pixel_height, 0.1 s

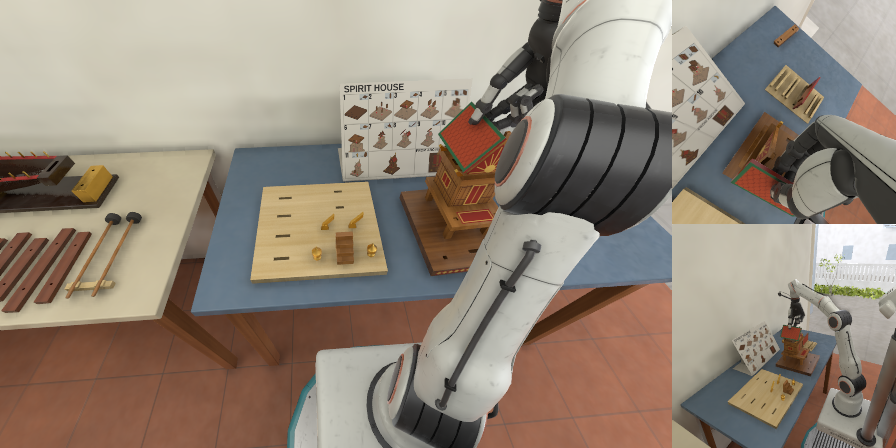R 324 319 556, -57 82 -8, 82 57 6, 2, tips 21 53 177, 34 76 179, 8 78 178, -15 60 80, -31 59 73. Base. Head -4 51. Camera 615, 0 78 63, 100 0 0

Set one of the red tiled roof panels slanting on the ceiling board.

R481119295500500500498t502515495i498491496m500494497r500500500l501500500 B500500500
